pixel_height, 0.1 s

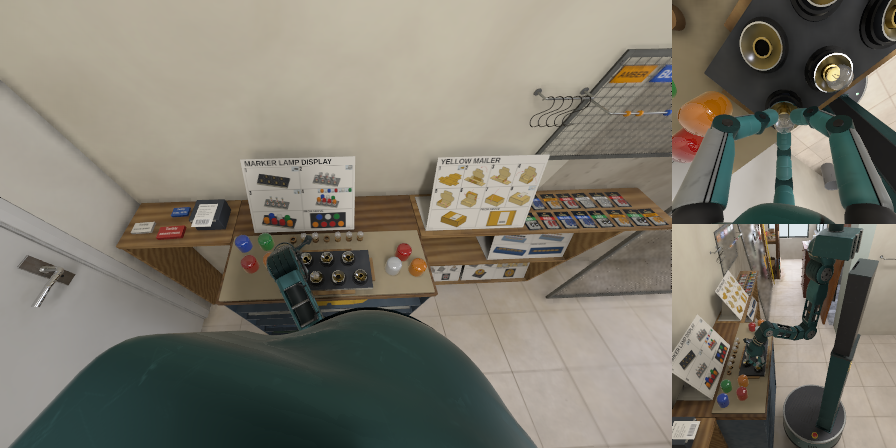R -147 722 290, 0 100 0, 32 0 -95, 18, tips 0 -17 151, 15 9 151, -16 9 152. Base. Head 25 55. Camera 801, 0 82 57, 100 0 0

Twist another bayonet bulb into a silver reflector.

R292274075500500500485t500518490i477486485m525485483 B500500500 E500500
